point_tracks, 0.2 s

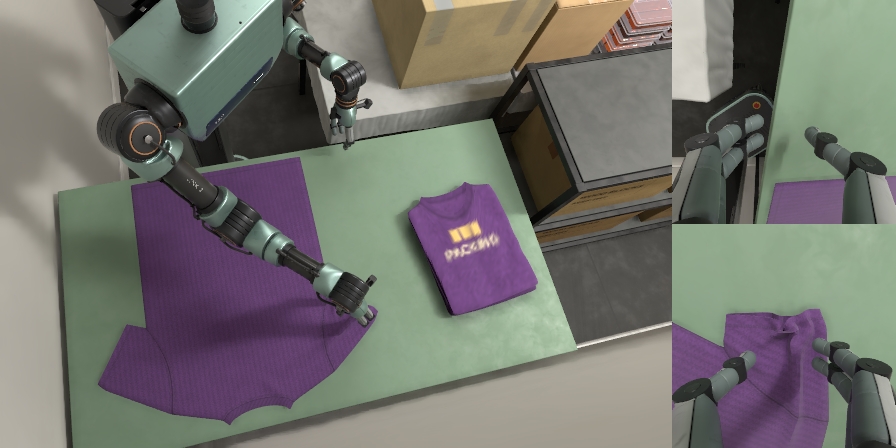R 44 222 1319, 7 30 95, 73 63 -25, 61, tips 0 -40 145, 12 39 147, -12 39 147. L 18 -259 1491, -6 51 86, 36 81 -46, 45, tips 0 32 145, 12 -30 147, -12 -30 147. Base. Camera 1364, 8 -33 -94
0: (349.8, 299.6, 1.205)
1: (340.3, 296.3, 1.329)
2: (363.0, 317.1, 1.309)
3: (0.000, -0.040, 0.145)
4: (0.012, 0.039, 0.147)
5: (-0.012, 0.039, 0.147)
10: (344.3, 108.2, 1.388)
11: (345.1, 144.7, 1.476)
12: (337.2, 128.9, 1.506)
13: (0.000, 0.032, 0.145)
14: (0.012, -0.030, 0.147)
15: (-0.012, -0.030, 0.147)
base: (0.000, 0.000, 0.000)

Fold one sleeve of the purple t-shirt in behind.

0: (355.8, 297.9, 1.214)
1: (343.2, 295.8, 1.337)
2: (365.6, 316.3, 1.319)
4: (0.012, 0.038, 0.147)
10: (344.3, 108.2, 1.388)
11: (345.1, 144.7, 1.476)
12: (337.2, 128.8, 1.506)
13: (0.000, 0.031, 0.145)
14: (0.012, -0.031, 0.147)
15: (-0.012, -0.031, 0.147)
